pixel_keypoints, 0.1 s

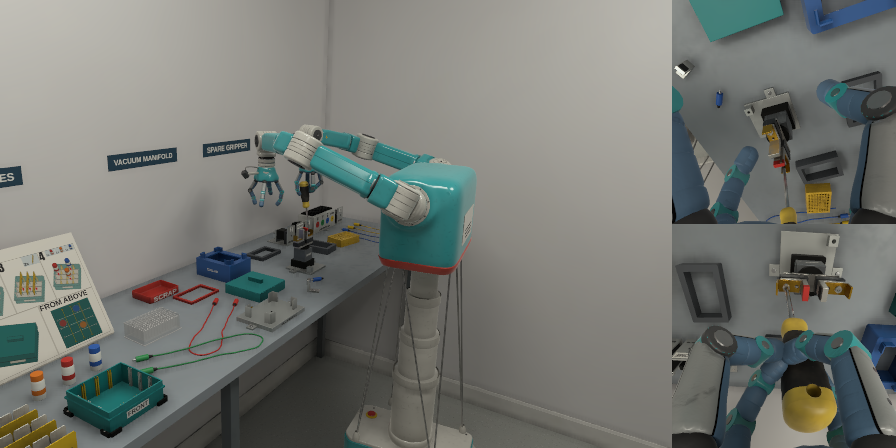R -98 -123 1913, -3 96 28, -95 7 -31, 34, tips 0 -8 116, 6 0 115, 0 40 126, -5 0 115. L -246 -78 1784, -4 96 27, -100 -5 3, 64, tips 0 39 123, 96 0 109, 0 -39 123, -96 0 109. Base. Camera 1549, 4 -96 -27

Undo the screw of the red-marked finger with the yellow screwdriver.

R474403500478450499468451501t500507496i488500492m500448473r511500492 L430415500420465500441466500t500500500i499500501m500500500r500500501 B500500500
